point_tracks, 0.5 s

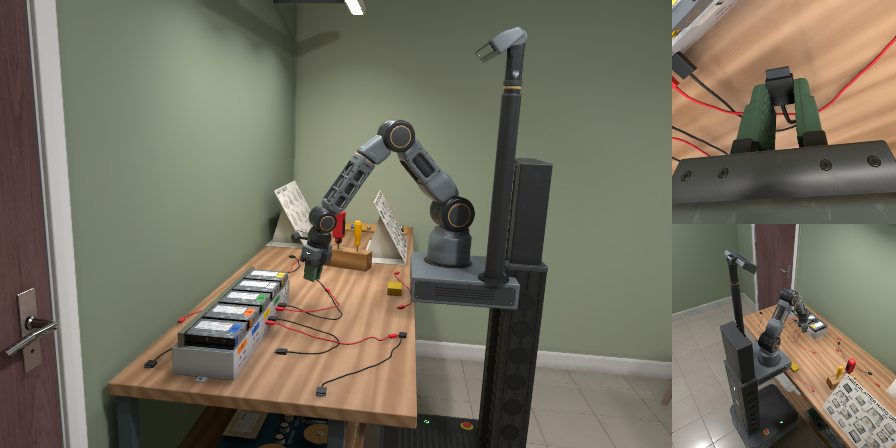R -75 162 1626, -18 94 29, 52 -16 84, 20. Base. Camera 598, 3 -98 -20
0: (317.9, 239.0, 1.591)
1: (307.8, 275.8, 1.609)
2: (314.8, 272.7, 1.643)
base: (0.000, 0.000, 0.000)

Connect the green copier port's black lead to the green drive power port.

0: (313.5, 245.0, 1.459)
1: (304.5, 284.9, 1.478)
2: (306.7, 282.8, 1.497)
